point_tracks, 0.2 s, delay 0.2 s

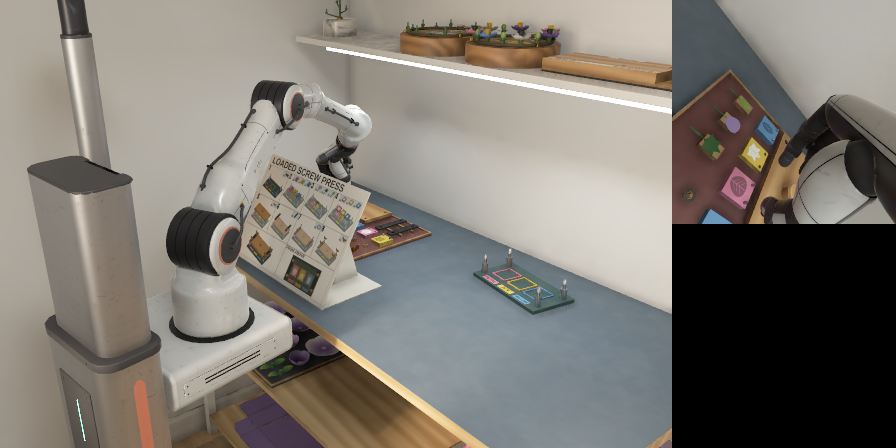R 13 -100 2046, 24 80 54, -60 -32 74, 26, tips 21 33 176, 22 100 178, 9 62 106, -14 57 94, -31 56 84. Base. Camera 799, -1 -92 -38
0: (329.6, 157.1, 1.981)
1: (343.8, 192.6, 2.029)
2: (334.7, 188.4, 2.063)
3: (0.021, 0.033, 0.176)
4: (0.022, 0.100, 0.178)
5: (0.009, 0.062, 0.106)
6: (-0.014, 0.057, 0.094)
7: (-0.031, 0.056, 0.084)
base: (0.000, 0.000, 0.000)

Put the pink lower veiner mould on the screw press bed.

0: (329.8, 159.6, 1.983)
1: (344.1, 195.0, 2.031)
2: (335.0, 190.7, 2.065)
5: (0.009, 0.062, 0.105)
7: (-0.030, 0.056, 0.084)
